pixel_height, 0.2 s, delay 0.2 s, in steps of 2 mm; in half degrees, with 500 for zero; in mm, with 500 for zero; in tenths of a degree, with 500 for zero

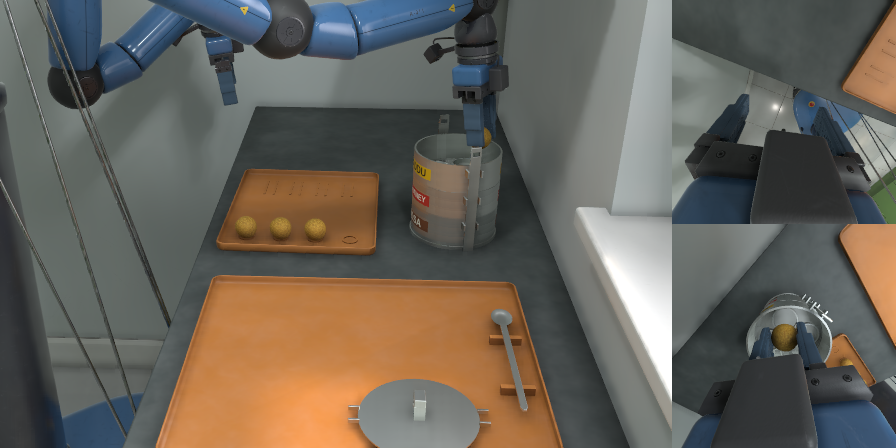R 242 486 1283, 12 99 -8, -54 0 -84, 35. L -219 527 1655, 13 99 11, 13 9 -99, 94. Base. Camera 1494, 0 45 89, 100 0 0

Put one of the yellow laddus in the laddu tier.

R478158482501500500498 L228088484 B500500500
